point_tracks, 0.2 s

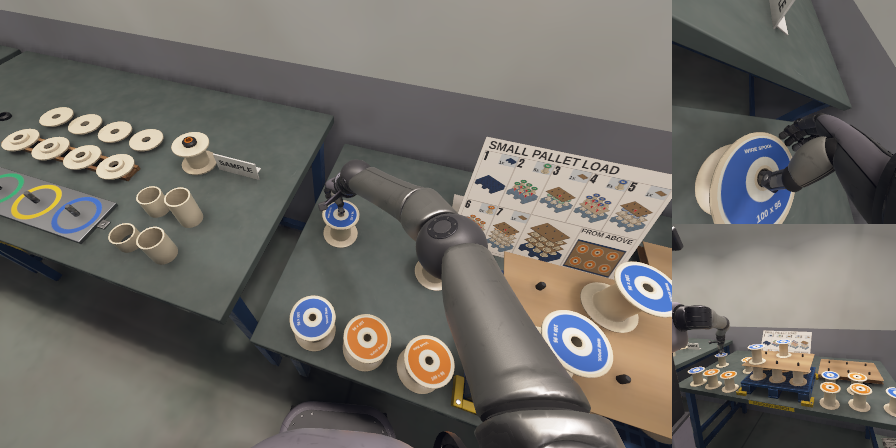R -1 -50 840, 5 64 77, -44 -68 59, 51, tips 13 7 104, 17 71 105, 3 71 105, -11 72 102. Base. Camera 757, 0 -57 -82
0: (332.0, 171.1, 0.748)
1: (340.4, 213.2, 0.819)
2: (329.2, 196.7, 0.861)
3: (0.013, 0.007, 0.104)
4: (0.017, 0.071, 0.105)
5: (0.003, 0.071, 0.105)
6: (-0.011, 0.072, 0.102)
base: (0.000, 0.000, 0.000)

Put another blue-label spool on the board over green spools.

0: (332.1, 173.2, 0.753)
1: (340.5, 214.9, 0.824)
2: (329.2, 198.2, 0.866)
